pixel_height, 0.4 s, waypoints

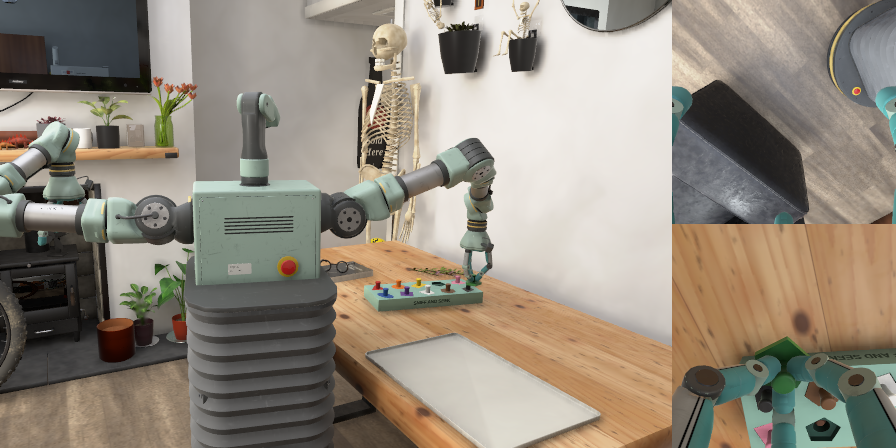R 439 500 1605, 0 100 -1, -95 0 32, 8, tips 0 -12 146, 9 6 146, -12 7 146. L -688 322 1349, 0 100 0, 97 0 24, 142, tips 0 82 147, 71 -41 147, -71 -41 147. Base. Camera 609, 0 21 98, 100 -2 0

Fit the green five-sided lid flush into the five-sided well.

R447267109500505500504t500521487i474485480m528485478 L067232287500500500500 B500500500
